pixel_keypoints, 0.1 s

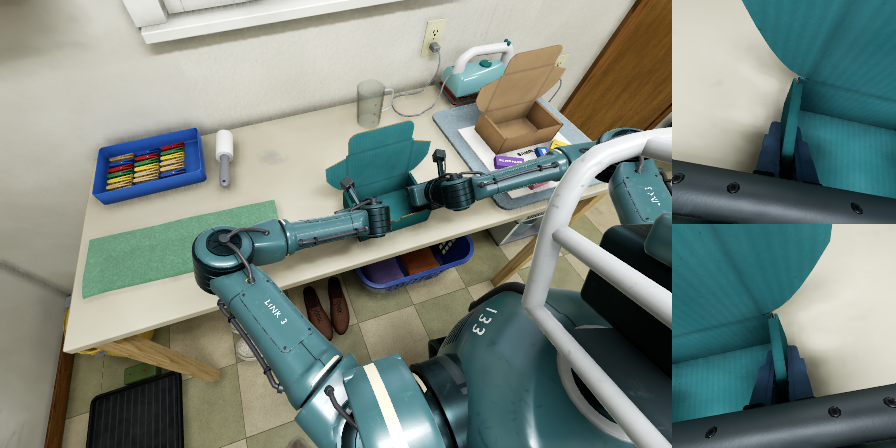R 215 -96 855, -21 -15 97, 94 -29 16, 10. L 39 -31 825, -19 -10 98, 94 -29 16, 9. Base. Camera 705, -2 -54 -84

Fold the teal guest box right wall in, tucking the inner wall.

R596458531571457528577454526 L526491511516484509509488511 B500500500
